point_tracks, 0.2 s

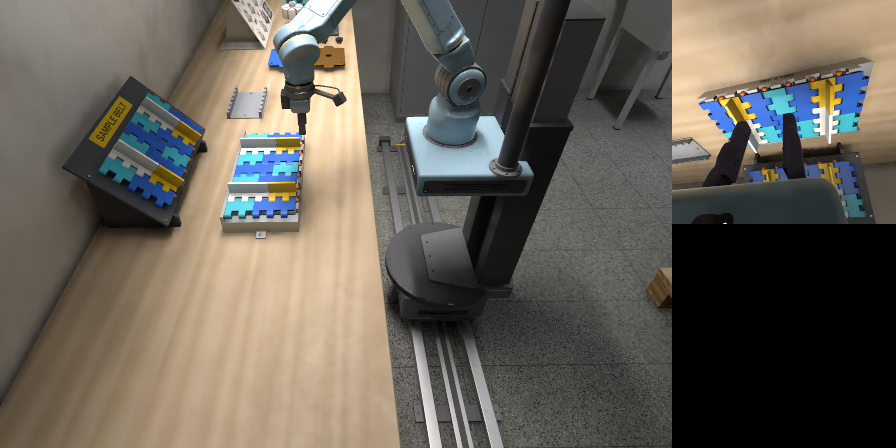R -80 -229 1062, 1 73 68, 1 68 -73, 39. Base. Camera 738, -1 -73 -68
0: (298.1, 79.6, 0.980)
1: (301.9, 121.0, 1.083)
2: (300.9, 133.9, 1.040)
base: (0.000, 0.000, 0.000)

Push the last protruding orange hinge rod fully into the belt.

done
